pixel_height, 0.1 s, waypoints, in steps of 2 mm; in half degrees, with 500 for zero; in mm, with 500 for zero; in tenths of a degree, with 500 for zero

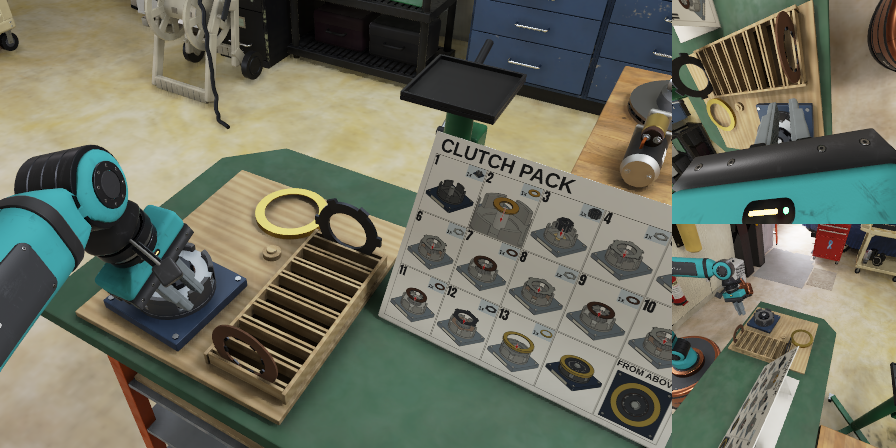R -198 571 525, 31 92 22, -45 35 -82, 15. Base. Camera 1629, -1 65 76, 100 1 0

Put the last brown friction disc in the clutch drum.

R209295533476502510500
